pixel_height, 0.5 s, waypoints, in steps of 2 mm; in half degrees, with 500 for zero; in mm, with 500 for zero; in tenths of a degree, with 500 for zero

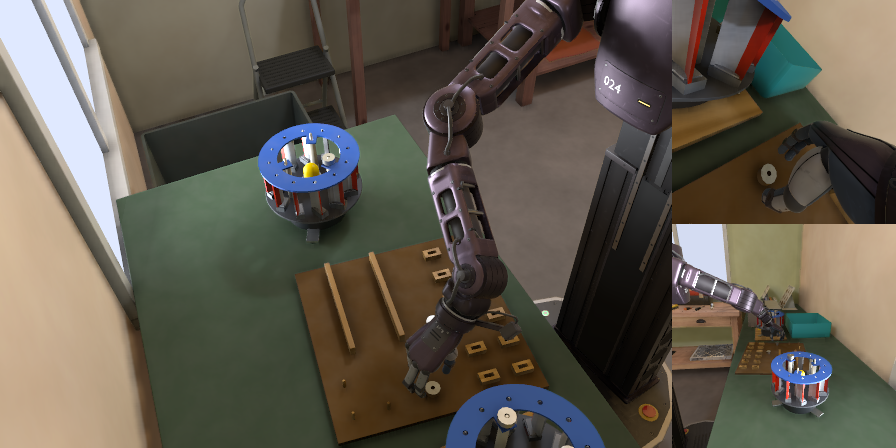R 76 941 522, 0 100 0, -81 0 -58, 44, tips 12 11 104, 20 68 105, 5 68 105, -8 34 55, -18 33 50. Base. Camera 1853, -6 73 68, 100 9 0

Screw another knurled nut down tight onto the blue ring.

R432386444500500500485t500507500i500491500m500491500r500500500l501500499 B500500500
